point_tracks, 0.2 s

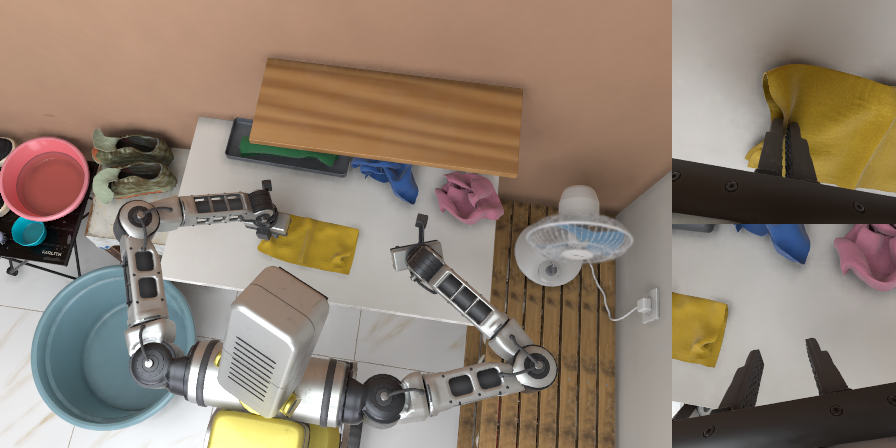R 180 60 1457, -4 -12 99, 98 -19 2, 46. L -169 25 1613, 6 33 94, 97 21 -13, 5. Base. Camera 2320, -2 -33 -94
0: (417.5, 256.1, 1.338)
1: (395.4, 250.1, 1.456)
2: (422.1, 245.0, 1.457)
10: (264.9, 216.9, 1.500)
11: (276.9, 233.1, 1.611)
12: (268.0, 231.2, 1.614)
base: (0.000, 0.000, 0.000)

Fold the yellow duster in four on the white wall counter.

0: (417.5, 256.0, 1.338)
1: (395.4, 250.0, 1.457)
2: (422.1, 244.9, 1.458)
10: (266.2, 217.9, 1.502)
11: (277.5, 233.9, 1.613)
12: (269.6, 232.2, 1.616)
